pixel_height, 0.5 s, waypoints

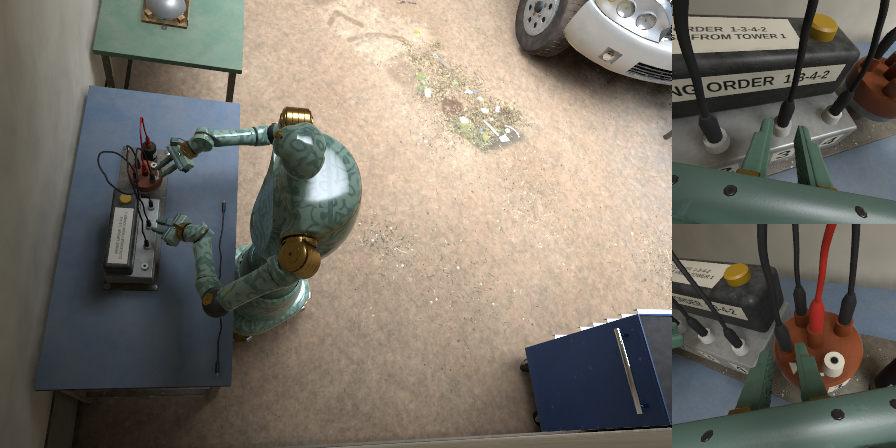R -207 1748 958, -70 56 -44, -55 -2 84, 23. L -192 1788 751, -76 56 33, 40 1 92, 23. Base. Camera 1924, 24 88 41, 96 -26 0

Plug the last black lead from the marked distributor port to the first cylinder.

R171169186530484484509 L167237151472518481504 B500500500
